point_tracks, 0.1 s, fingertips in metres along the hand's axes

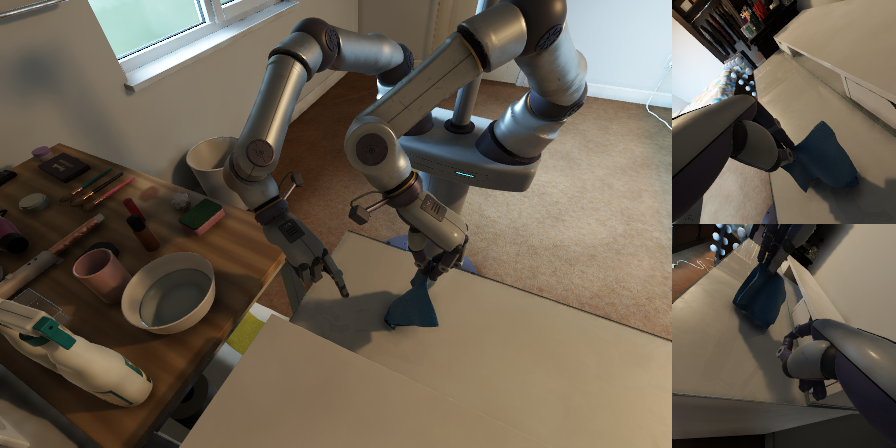R -41 109 668, 14 75 64, 66 41 -63, 0, tips 36 86 104, 29 124 133, 5 28 83, -11 25 77. L 168 81 578, 10 71 70, -88 -26 39, 0, tips 17 -41 138, 23 -57 138, 5 -56 139, -12 -53 134. Camera 1358, -5 -69 -73
0: (302.7, 233.2, 0.591)
1: (311.8, 274.2, 0.674)
2: (317.9, 279.2, 0.662)
3 thumb: (0.036, 0.086, 0.104)
4 index: (0.029, 0.124, 0.133)
5 middle: (0.005, 0.028, 0.083)
6 ring: (-0.011, 0.025, 0.077)
10: (439.0, 220.2, 0.494)
11: (424.8, 267.2, 0.582)
12: (436.2, 270.8, 0.574)
13 thumb: (0.017, -0.041, 0.138)
14 index: (0.023, -0.057, 0.138)
15 middle: (0.005, -0.056, 0.139)
16 ring: (-0.012, -0.053, 0.134)

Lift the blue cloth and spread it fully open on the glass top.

0: (302.6, 233.1, 0.591)
1: (311.7, 274.1, 0.674)
2: (317.9, 279.2, 0.662)
10: (442.5, 225.6, 0.499)
11: (428.6, 271.8, 0.586)
12: (440.0, 275.4, 0.578)
13 thumb: (0.021, -0.074, 0.123)
14 index: (0.021, -0.038, 0.130)
15 middle: (0.005, -0.044, 0.133)
16 ring: (-0.012, -0.052, 0.134)
